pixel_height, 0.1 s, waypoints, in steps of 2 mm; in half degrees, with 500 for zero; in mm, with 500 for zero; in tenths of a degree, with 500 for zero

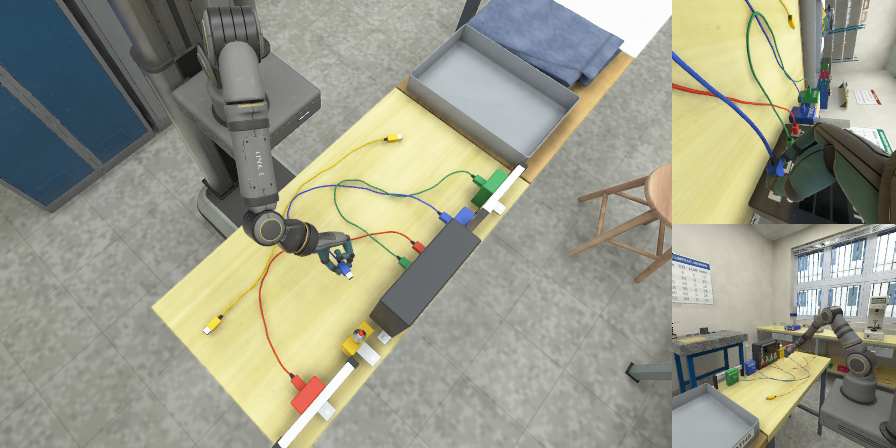R 36 801 225, 36 77 -53, 82 0 57, 7, tips 13 24 104, 13 50 105, 5 38 53. Base. Camera 1695, 2 93 37, 100 -2 0

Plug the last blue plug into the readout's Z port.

R373259434500475500493t501506499i501495499m500500501 B500500500
